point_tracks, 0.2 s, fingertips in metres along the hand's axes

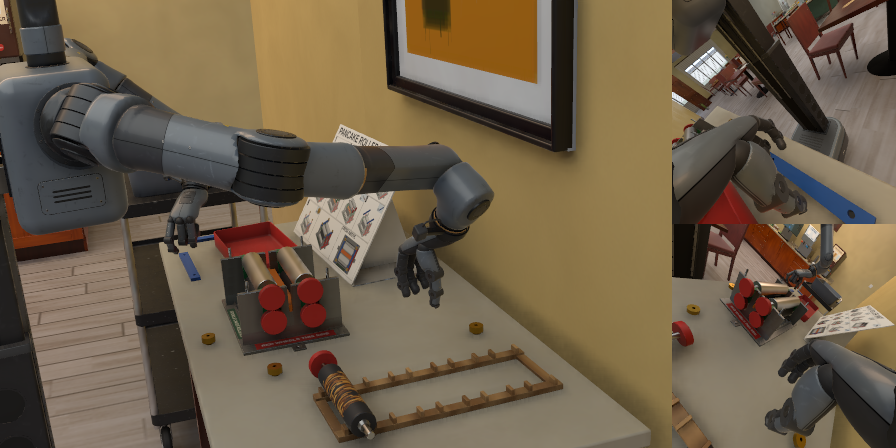R 147 118 1428, 8 95 31, -52 -22 82, 51, tips 17 13 124, 26 79 125, 6 81 125, -16 80 121. L -350 56 1943, 8 95 30, 24 -31 92, 42, tips 17 -3 124, 27 -79 113, 6 -44 75, -13 -40 67. Base. Camera 666, -8 -95 -31
0: (417.2, 225.5, 1.391)
1: (433.7, 297.9, 1.399)
2: (408.6, 286.0, 1.457)
3 thumb: (0.017, 0.013, 0.124)
4 index: (0.026, 0.079, 0.125)
5 middle: (0.006, 0.081, 0.125)
6 ring: (-0.016, 0.080, 0.121)
10: (177.9, 197.5, 1.908)
11: (190.0, 242.7, 1.971)
12: (179.3, 251.5, 1.915)
13 thumb: (0.017, -0.003, 0.124)
14 index: (0.027, -0.079, 0.113)
15 middle: (0.006, -0.044, 0.075)
16 ring: (-0.013, -0.040, 0.067)
base: (0.000, 0.000, 0.000)

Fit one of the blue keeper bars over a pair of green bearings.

0: (417.2, 225.8, 1.391)
1: (433.7, 298.1, 1.399)
2: (408.6, 286.2, 1.457)
3 thumb: (0.017, 0.012, 0.124)
4 index: (0.027, 0.080, 0.125)
6 ring: (-0.016, 0.081, 0.121)
10: (179.1, 199.3, 1.908)
11: (193.2, 245.3, 1.964)
12: (178.0, 252.4, 1.922)
13 thumb: (0.017, -0.009, 0.115)
14 index: (0.026, -0.070, 0.109)
